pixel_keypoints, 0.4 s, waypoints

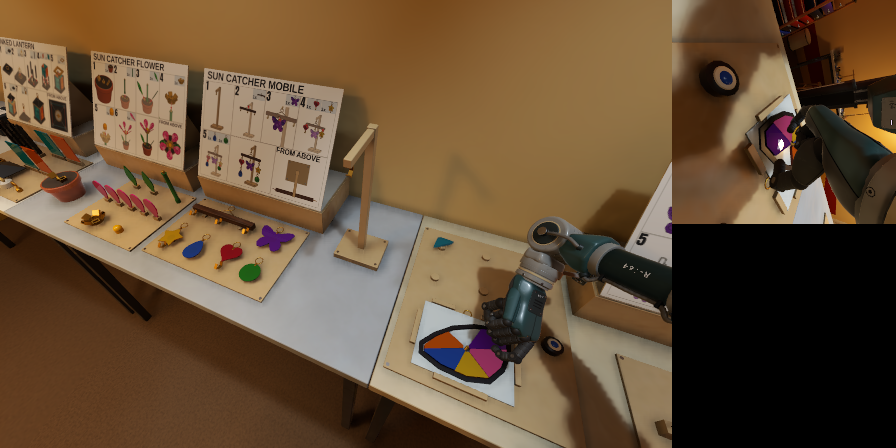R 304 221 562, -47 57 67, -13 71 -69, 30, tips 16 17 107, 16 79 109, 7 45 64, -10 42 58, -22 41 53. Base. Camera 572, 0 -71 -70

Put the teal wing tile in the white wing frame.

R681588547640602563633624586t500501500i500498499m500499509r500499505l500499504 B500500500
